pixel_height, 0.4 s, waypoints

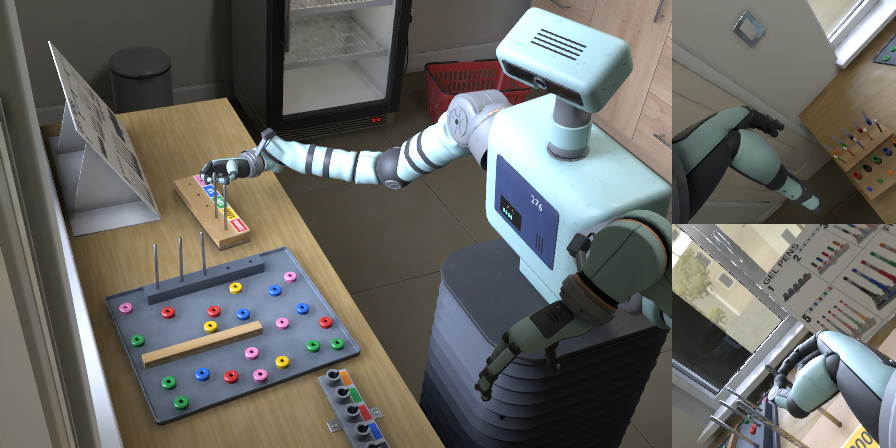R -204 1009 1408, -15 -8 -99, -99 6 14, 0, tips 15 32 90, 16 43 92, 6 38 53. L 259 711 633, 0 100 0, 92 0 39, 81, tips 13 10 103, 18 -89 104, 3 -90 105. Base. Camera 1137, 4 62 79, 100 -6 0

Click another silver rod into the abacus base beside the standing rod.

R213186117t504519487i505480482m500500500 L519375426
